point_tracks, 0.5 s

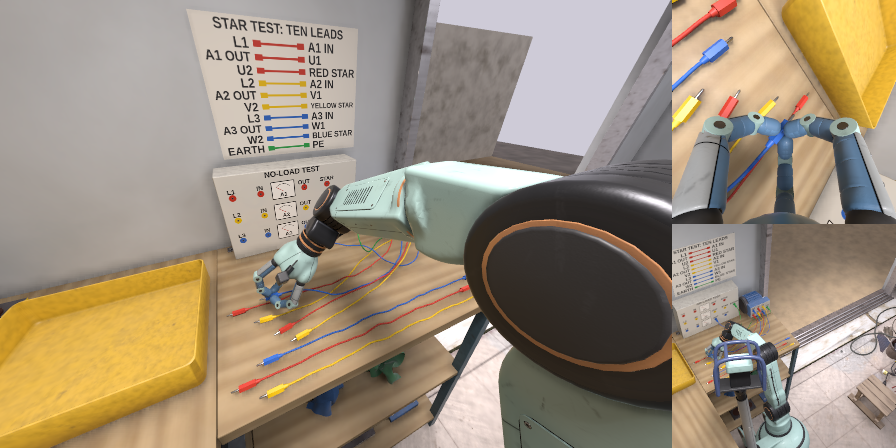R -148 162 500, -60 76 25, -60 -64 48, 7, tips 0 -13 133, 7 4 132, -11 8 133. Base. Head -24 30. Camera 1307, 0 -86 -51
0: (298.8, 257.0, 0.470)
1: (271.4, 300.5, 0.494)
2: (265.7, 290.7, 0.507)
3: (0.000, -0.013, 0.133)
4: (0.007, 0.004, 0.132)
5: (-0.011, 0.008, 0.133)
base: (0.000, 0.000, 0.000)
head: (-0.420, 0.532)

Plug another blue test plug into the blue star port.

0: (331.9, 234.1, 0.520)
1: (304.1, 259.8, 0.585)
2: (304.6, 253.3, 0.598)
3: (0.000, -0.009, 0.130)
5: (-0.006, 0.002, 0.128)
head: (-0.419, 0.532)
